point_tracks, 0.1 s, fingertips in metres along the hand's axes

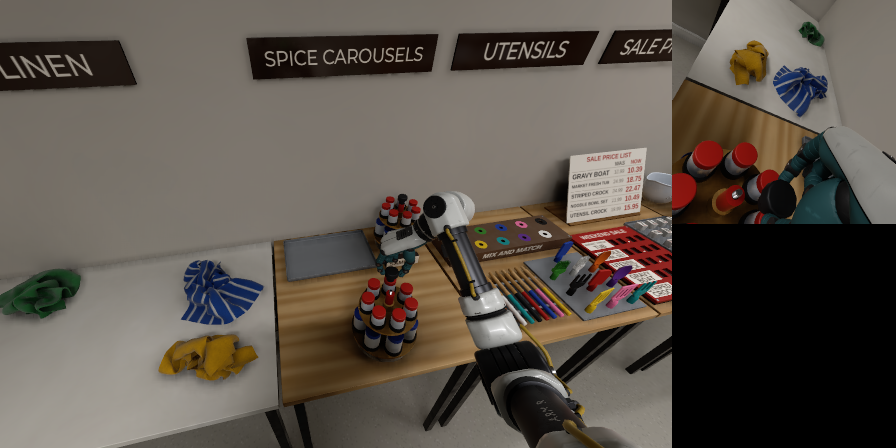R 145 123 704, 0 79 62, -99 -8 10, 18, tips 16 25 125, 15 70 125, 7 45 63, -10 43 56, -22 41 51. Base. Head -16 38. Camera 781, 0 -79 -62
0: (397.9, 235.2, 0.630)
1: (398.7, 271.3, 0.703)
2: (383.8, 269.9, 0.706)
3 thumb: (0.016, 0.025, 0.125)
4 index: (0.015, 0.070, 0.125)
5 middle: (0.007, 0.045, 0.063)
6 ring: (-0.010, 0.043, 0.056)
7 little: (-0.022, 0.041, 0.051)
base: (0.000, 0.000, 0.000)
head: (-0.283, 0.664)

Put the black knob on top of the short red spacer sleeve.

0: (398.7, 240.6, 0.616)
1: (396.4, 276.6, 0.689)
2: (387.3, 275.7, 0.691)
3 thumb: (0.017, 0.033, 0.123)
4 index: (0.016, 0.063, 0.123)
5 middle: (0.007, 0.046, 0.063)
6 ring: (-0.011, 0.042, 0.056)
7 little: (-0.021, 0.041, 0.051)
head: (-0.286, 0.665)
